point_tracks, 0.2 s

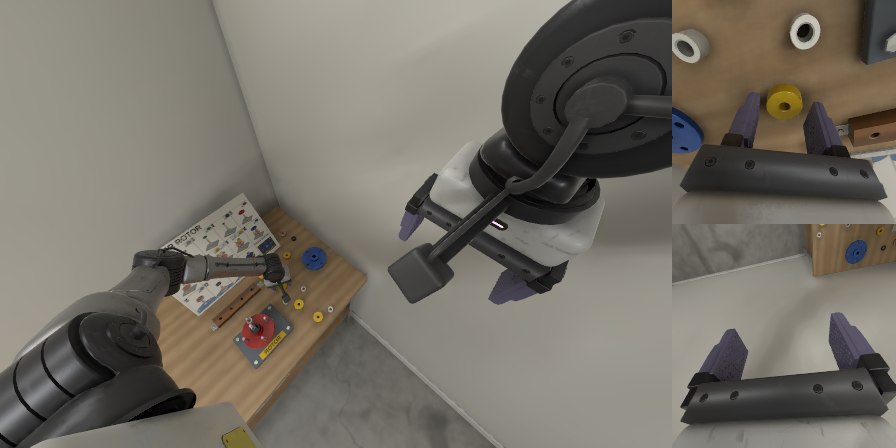R 126 29 242, 0 55 83, -74 -56 37, 94. L -227 246 957, 0 55 83, -95 26 -18, 52. Base. Camera 960, 0 -55 -83
0: (539.6, 162.5, 0.142)
1: (510.8, 286.4, 0.221)
2: (408.5, 220.7, 0.263)
10: (273.9, 271.4, 0.857)
11: (271.6, 285.1, 0.950)
12: (288.8, 279.7, 0.963)
base: (0.000, 0.000, 0.000)

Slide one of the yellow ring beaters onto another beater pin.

0: (539.6, 162.4, 0.142)
1: (510.7, 286.3, 0.221)
2: (408.4, 220.6, 0.263)
10: (274.6, 272.3, 0.866)
11: (272.3, 285.7, 0.960)
12: (289.2, 280.4, 0.973)
